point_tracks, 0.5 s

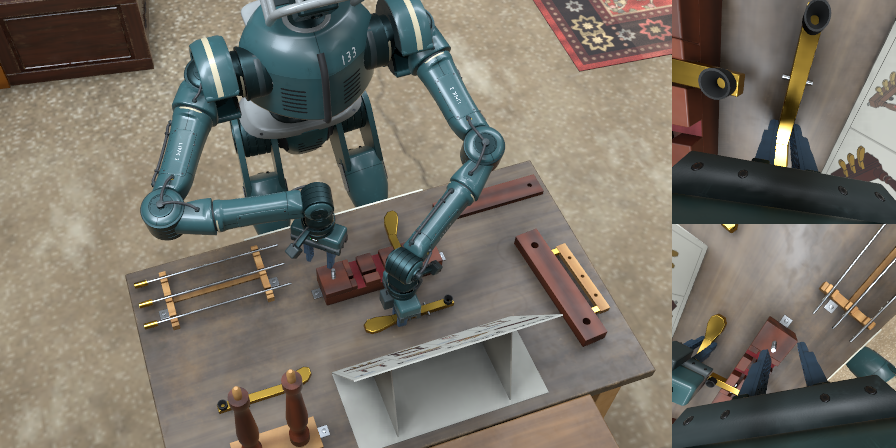R -34 75 1927, 2 58 82, -92 -31 24, 38. L 142 206 1979, 2 58 81, 32 77 -55, 18. Base. Camera 1750, -2 -58 -82
0: (317.6, 225.8, 1.829)
1: (331.7, 261.9, 1.920)
2: (307.2, 253.4, 1.934)
10: (401.1, 287.3, 1.881)
11: (401.7, 322.5, 1.968)
12: (395.6, 308.5, 1.989)
base: (0.000, 0.000, 0.000)

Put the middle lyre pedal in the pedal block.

0: (288.5, 284.5, 1.791)
1: (301.3, 322.7, 1.876)
2: (283.4, 305.5, 1.901)
10: (401.8, 276.3, 1.845)
11: (401.1, 309.3, 1.937)
12: (397.8, 301.8, 1.948)
